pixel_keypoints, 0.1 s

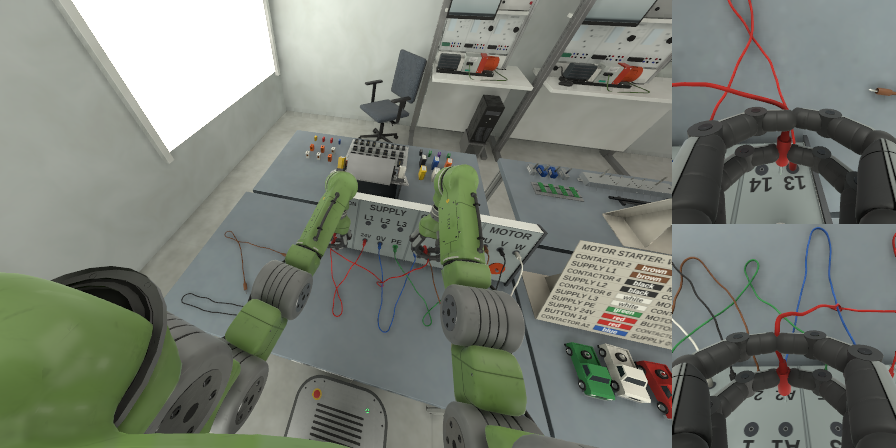R 276 98 694, -5 79 62, -97 -19 17, 0, tips 19 -10 130, 18 1 129, -18 10 133, -18 -11 133. L -11 72 791, -10 70 71, -96 -26 12, 0, tips 19 11 132, 18 1 127, -18 -11 134, -18 10 134. Base. Head 14 50. Camera 1656, 0 -64 -77

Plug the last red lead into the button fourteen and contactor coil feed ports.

R601501498591548500584545500t499508495i500489493m500479487r500522487 L508503551501536543506538544t500491493i500510494m500521486r500478486 B500500500
